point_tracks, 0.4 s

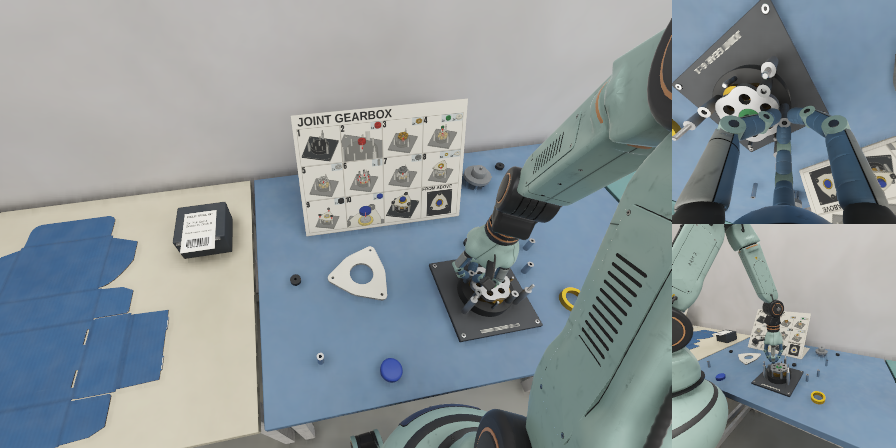R 293 105 695, 0 60 80, -61 -64 47, 9, tips 0 -12 146, 12 6 146, -11 6 147. Base. Camera 700, 0 -60 -80
0: (493.5, 240.9, 0.599)
1: (476.8, 276.6, 0.689)
2: (465.9, 267.0, 0.702)
3: (0.000, -0.012, 0.146)
4: (0.012, 0.006, 0.146)
5: (-0.011, 0.006, 0.147)
base: (0.000, 0.000, 0.000)

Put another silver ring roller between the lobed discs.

0: (493.1, 241.3, 0.600)
1: (474.8, 275.4, 0.692)
2: (467.3, 268.8, 0.701)
3: (0.000, -0.010, 0.145)
4: (0.010, 0.005, 0.145)
5: (-0.009, 0.004, 0.146)
